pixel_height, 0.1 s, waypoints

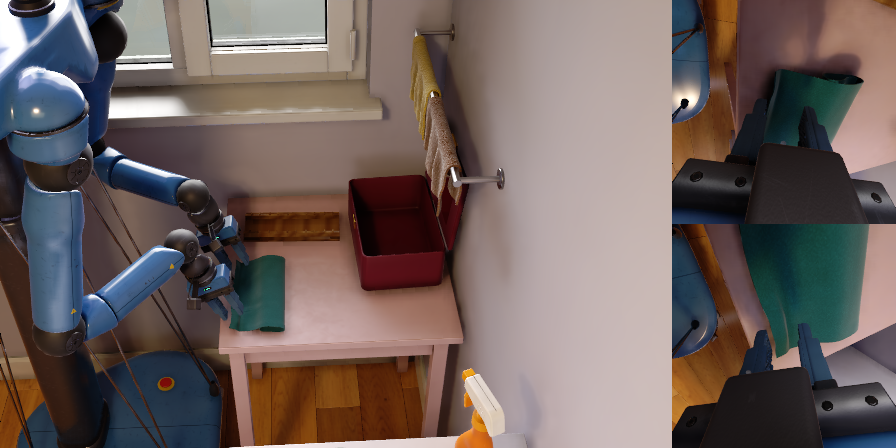R -242 1432 1338, 40 92 2, 91 -40 5, 30. L -244 1425 1495, 37 93 1, 93 -37 5, 36. Base. Camera 1468, 0 66 75, 100 0 0

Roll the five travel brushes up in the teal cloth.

R230309036500500501500 L241256052500500510500 B501500500
